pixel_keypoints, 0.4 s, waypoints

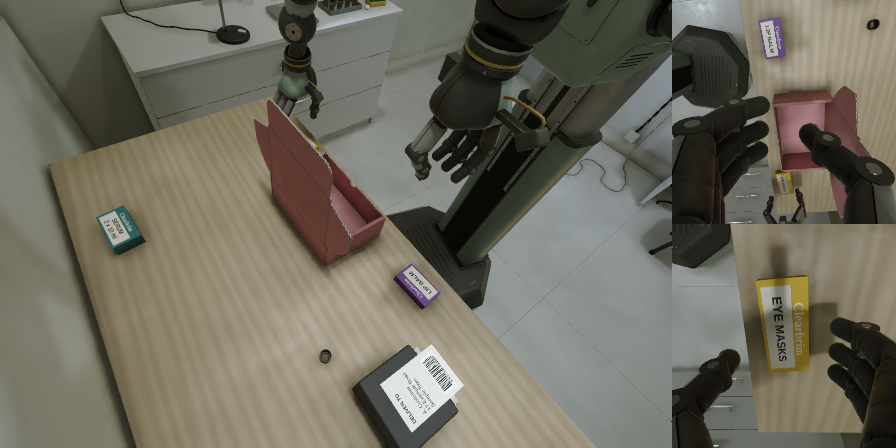R -98 -272 838, -9 56 83, -78 48 -41, 77, tips 0 -48 145, 23 47 147, 0 47 147, -23 47 147. L 141 -81 451, -10 56 82, -90 30 -31, 26, tips 0 22 144, 23 -21 146, 0 -21 146, -23 -21 147. Base. Camera 625, 10 -56 -82

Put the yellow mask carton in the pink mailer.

R461299539475351532447368537t500500500i500499500m500499500r500500500 L638296500585419498613405502t500500500i500500500m500500500r500499500
